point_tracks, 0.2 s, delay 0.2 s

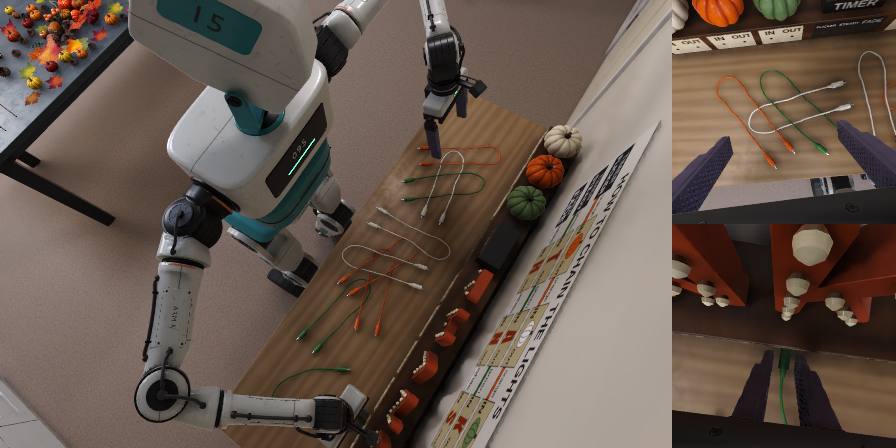R 56 485 980, 29 45 85, -58 79 -22, 26. L 292 -234 1014, 30 44 85, -54 81 -23, 128. Base. Camera 1123, -9 -32 -94
0: (344.6, 416.0, 0.879)
1: (362.8, 409.4, 0.985)
2: (352.5, 425.8, 0.975)
10: (445.1, 99.5, 0.912)
11: (434.4, 154.5, 0.997)
12: (461.5, 110.9, 1.031)
base: (0.000, 0.000, 0.000)

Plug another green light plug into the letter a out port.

0: (342.6, 415.8, 0.868)
1: (361.2, 409.1, 0.974)
2: (350.8, 425.7, 0.964)
10: (445.1, 99.6, 0.912)
11: (434.4, 154.6, 0.997)
12: (461.5, 110.9, 1.031)
